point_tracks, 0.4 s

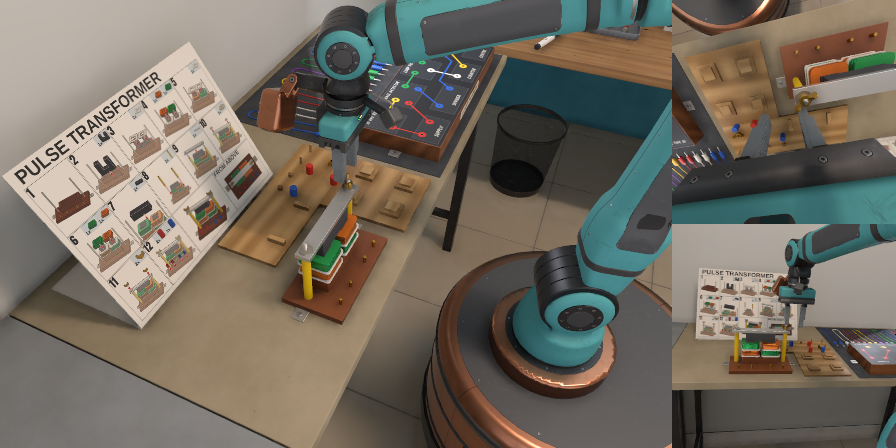R 16 -98 940, 1 71 70, -39 65 -65, 38. Camera 726, 0 -71 -70
0: (344.9, 105.4, 0.856)
1: (350.8, 156.2, 0.959)
2: (337.8, 175.9, 0.921)

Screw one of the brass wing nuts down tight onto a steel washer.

0: (362.2, 106.1, 0.853)
1: (362.5, 156.0, 0.958)
2: (357.6, 177.2, 0.918)
